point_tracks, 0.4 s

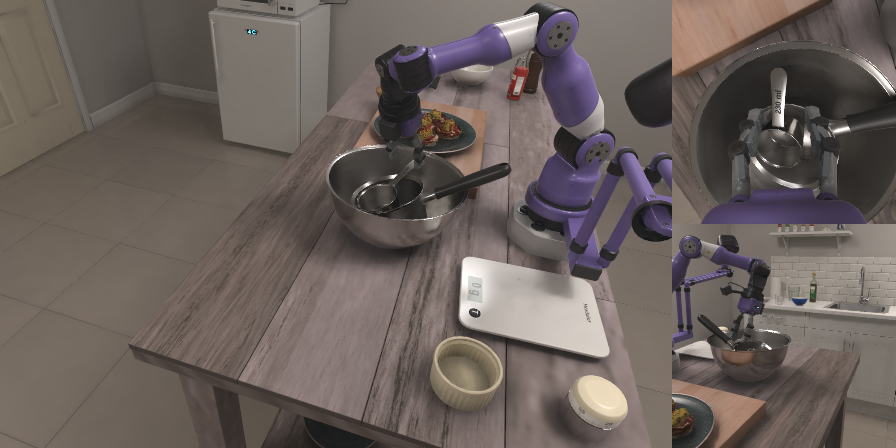R 133 -127 833, 22 57 79, 77 40 -50, 44. Camera 540, 5 -79 -61
0: (398.5, 107.0, 0.738)
1: (391.1, 150.7, 0.849)
2: (419.7, 161.8, 0.817)

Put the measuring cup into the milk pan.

0: (417.5, 66.2, 0.702)
1: (389.1, 122.0, 0.802)
2: (418.4, 137.1, 0.776)
